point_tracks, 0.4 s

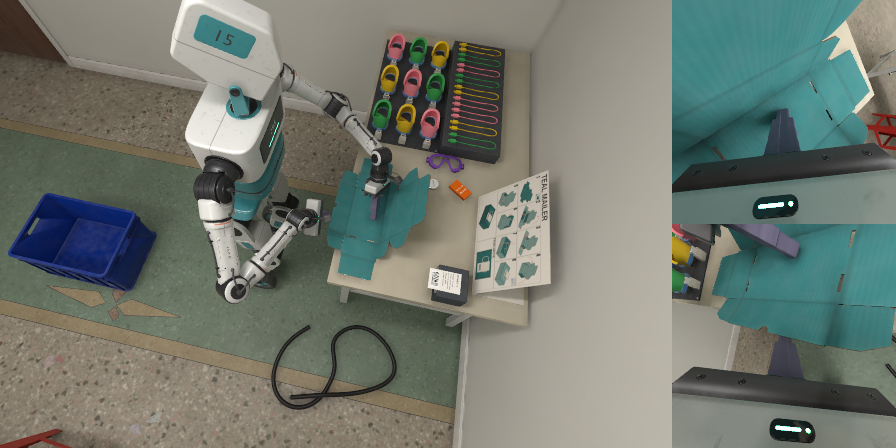R -24 -39 1507, 41 -10 91, -11 98 15, 0. L 151 -30 1511, -5 82 56, -54 45 -71, 0. Base. Camera 2159, 2 -42 -91
0: (315.2, 215.6, 1.398)
1: (329.3, 210.8, 1.506)
2: (328.7, 215.8, 1.509)
10: (376.2, 189.3, 1.443)
11: (371.6, 216.7, 1.504)
12: (374.0, 214.5, 1.518)
base: (0.000, 0.000, 0.000)

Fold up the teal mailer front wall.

0: (323.5, 214.1, 1.371)
1: (337.6, 209.3, 1.478)
2: (337.0, 214.3, 1.481)
10: (375.4, 190.3, 1.450)
11: (370.5, 217.3, 1.512)
12: (372.9, 215.1, 1.526)
